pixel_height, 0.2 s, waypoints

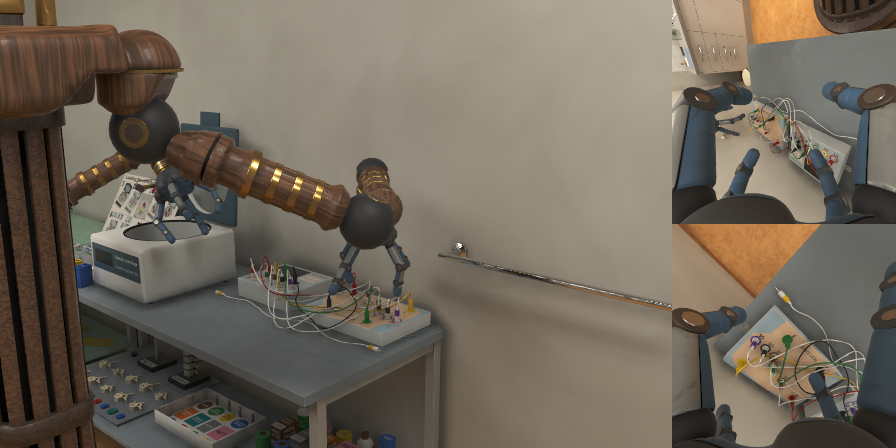R 84 592 1765, 0 100 0, -74 0 67, 133, tips 0 -81 179, 146 0 157, 0 72 179, -146 0 158. L -400 478 1975, 52 70 -49, -85 50 -17, 133, tips 0 82 179, 71 0 179, 0 -71 179, -74 0 179. Base. Camera 755, 0 24 97, 100 1 0

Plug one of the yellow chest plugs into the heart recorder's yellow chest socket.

R372285159499531500482t500508500i499500500m500488500r500500500 L195221277499499501481t500491500i488500500m500512500r512500500 B500500500
